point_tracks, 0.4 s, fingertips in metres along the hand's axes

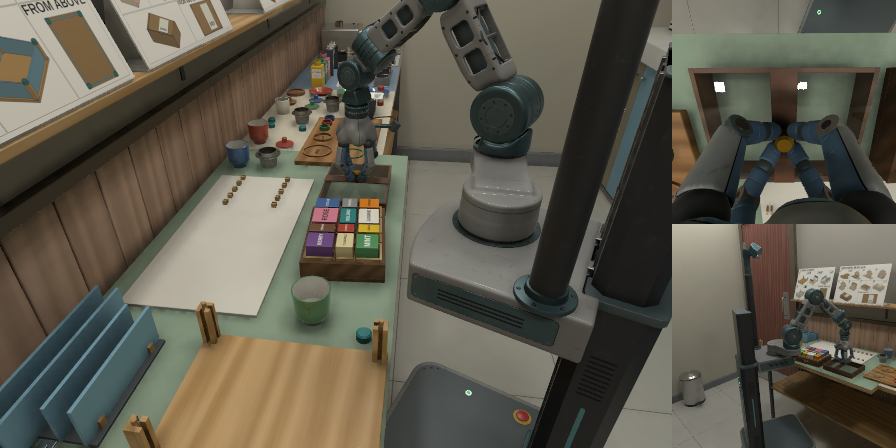R 55 -136 1218, 3 84 54, -82 33 -48, 18, tips 0 -18 157, 19 0 157, 0 19 157, -18 0 157. Base. Camera 600, -2 -84 -54
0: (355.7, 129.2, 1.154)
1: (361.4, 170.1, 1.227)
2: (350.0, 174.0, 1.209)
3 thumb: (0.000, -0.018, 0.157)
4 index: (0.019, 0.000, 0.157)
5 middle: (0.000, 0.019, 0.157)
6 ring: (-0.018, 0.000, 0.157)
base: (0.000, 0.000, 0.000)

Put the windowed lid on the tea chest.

0: (355.4, 123.7, 1.145)
1: (358.9, 166.0, 1.215)
2: (352.0, 168.3, 1.204)
3 thumb: (0.000, -0.004, 0.149)
4 index: (-0.003, 0.000, 0.144)
5 middle: (0.000, -0.004, 0.143)
6 ring: (0.004, 0.000, 0.143)
